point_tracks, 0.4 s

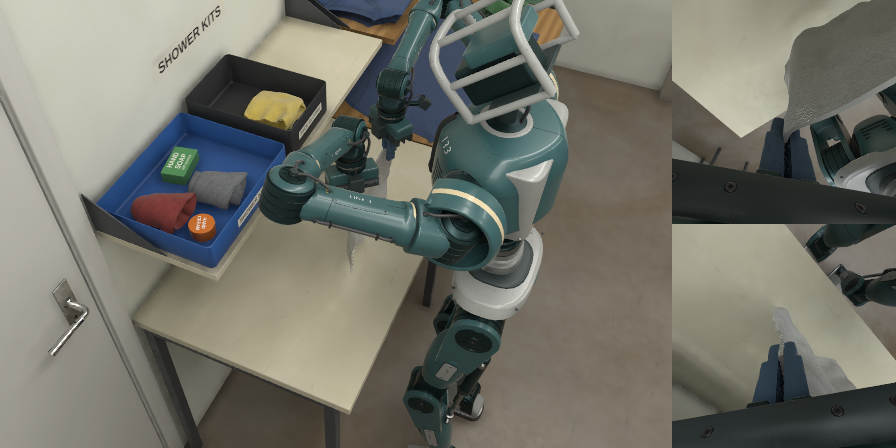R 128 -171 1701, 1 66 75, 56 62 -55, 3. L 40 -30 1585, 6 78 62, 96 -21 17, 3. Base. Camera 2255, -1 -65 -76
0: (390.1, 114.3, 1.611)
1: (384.8, 149.9, 1.708)
2: (390.6, 155.3, 1.695)
10: (350.2, 165.8, 1.510)
11: (357.5, 208.8, 1.587)
12: (347.7, 210.9, 1.583)
base: (0.000, 0.000, 0.000)

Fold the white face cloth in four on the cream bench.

0: (391.4, 118.0, 1.617)
1: (386.0, 153.1, 1.714)
2: (391.9, 158.7, 1.701)
10: (351.5, 171.4, 1.520)
11: (358.8, 213.7, 1.598)
12: (348.5, 215.8, 1.594)
